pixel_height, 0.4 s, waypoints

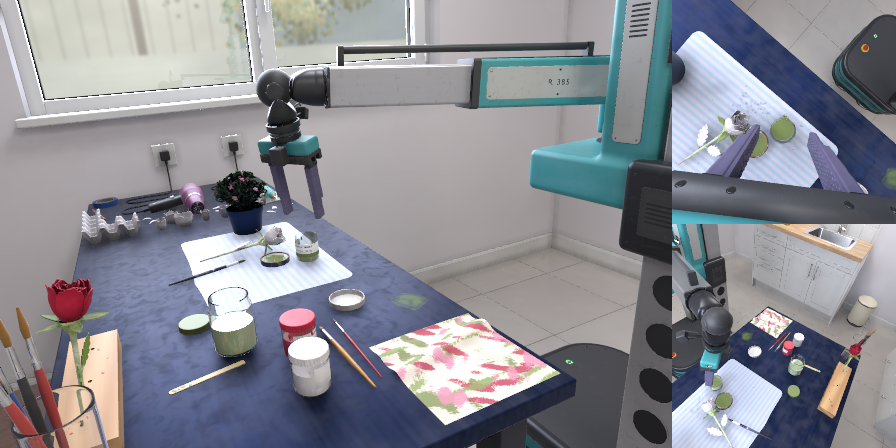R -96 292 992, 10 98 15, 84 0 -55, 76. Camera 410, -2 32 95, 100 8 0

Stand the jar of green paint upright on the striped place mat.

R301203131499500500500
